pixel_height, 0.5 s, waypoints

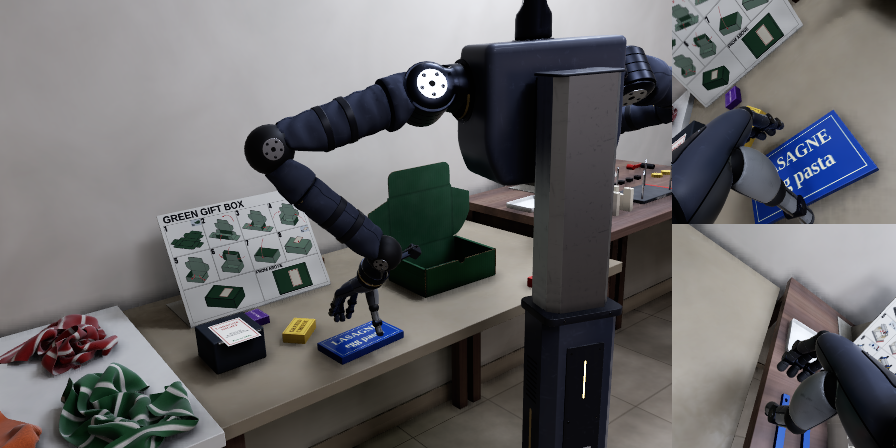R 640 475 1831, 0 100 0, -41 0 91, 40, tips 15 19 124, 21 74 125, 4 74 125, -12 75 121, -27 77 110. L 18 606 1254, 0 100 0, 60 0 -80, 96, tips 15 13 123, 21 -106 124, 4 -106 125, -12 -107 122, -28 -105 102. Base. Camera 658, -2 28 96, 100 7 0

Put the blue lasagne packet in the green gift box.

R552189183500500500499t500500500m500500500r500500500l500500500 L362335018500500500500t500500501i500500500m500500500l500500500 B500500500
